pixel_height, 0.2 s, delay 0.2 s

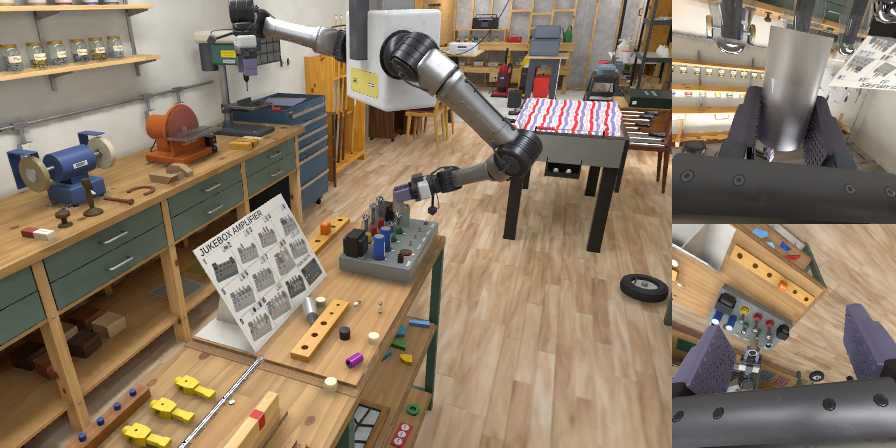R -285 180 1625, 0 100 0, -36 0 93, 94. L 199 590 1570, -95 29 10, -10 0 -99, 36. Base. Camera 808, -1 41 91, 100 2 0

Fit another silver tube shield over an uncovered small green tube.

R246069627 L399195208500507504490 B500500500
